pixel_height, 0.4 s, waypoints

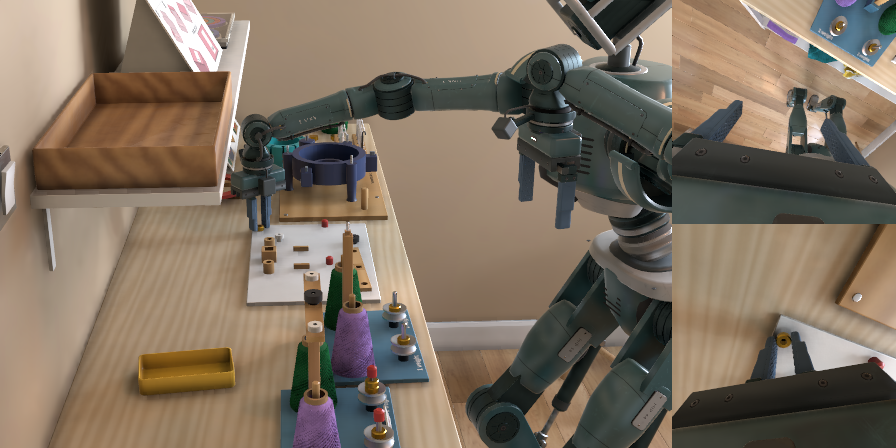R -169 805 2061, 0 100 0, 80 0 60, 21. L 307 529 1421, 0 100 0, -27 0 96, 110. Base. Camera 830, 0 36 93, 100 0 0

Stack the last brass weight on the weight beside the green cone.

R259219035500500500492
